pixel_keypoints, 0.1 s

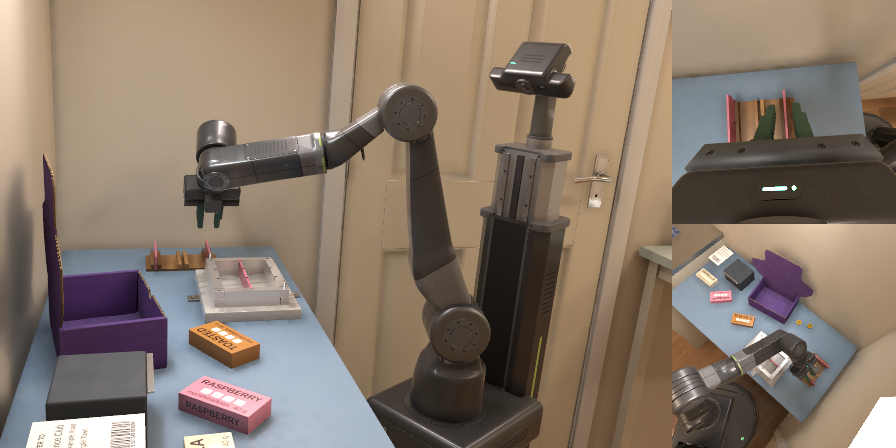R -274 -5 1444, -21 65 73, 96 -1 28, 24. Base. Camera 487, 7 -96 -26

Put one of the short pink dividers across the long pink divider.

R376453511 B500500500
